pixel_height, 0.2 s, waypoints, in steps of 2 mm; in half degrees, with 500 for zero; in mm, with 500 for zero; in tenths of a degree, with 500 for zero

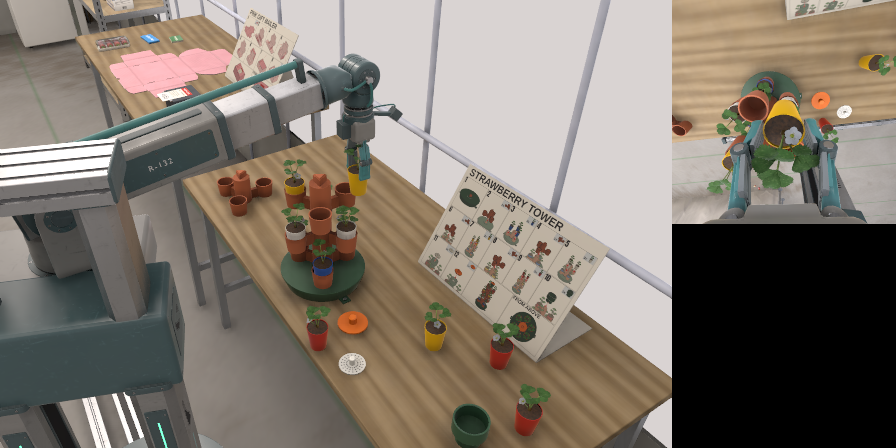R 41 690 1158, 0 100 -1, 44 -1 -90, 49. Base. Camera 1729, -1 59 81, 100 2 0

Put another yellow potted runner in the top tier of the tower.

R346160518501500500497 B500500500
